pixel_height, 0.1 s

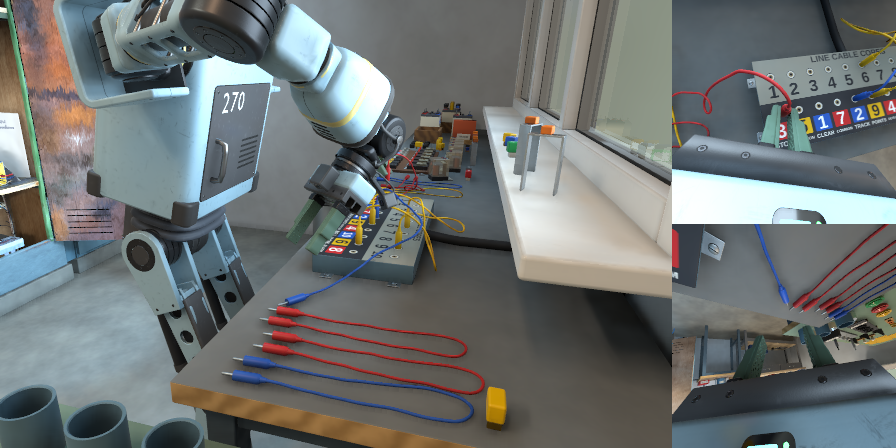R -44 252 673, -54 74 -40, 56 -4 -83, 52. L 125 242 1145, 49 79 -38, -62 0 -78, 11. Base. Camera 347, 1 32 95, 100 -2 0

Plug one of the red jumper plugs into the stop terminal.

R299265060495496513500 L383180081499500497489 B500500500
